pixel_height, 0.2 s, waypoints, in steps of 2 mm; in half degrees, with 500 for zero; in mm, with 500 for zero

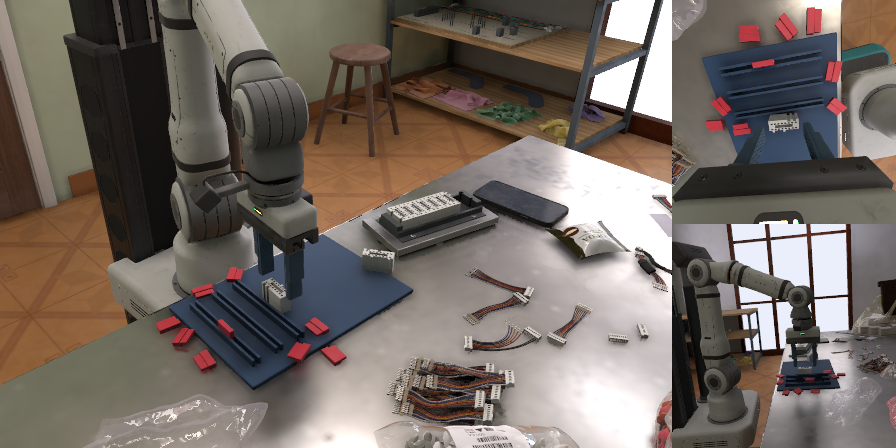R -68 473 638, 1 100 1, -61 0 79, 55. Camera 1271, 1 52 85, 100 -1 0

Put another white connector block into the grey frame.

R277283393499500501500
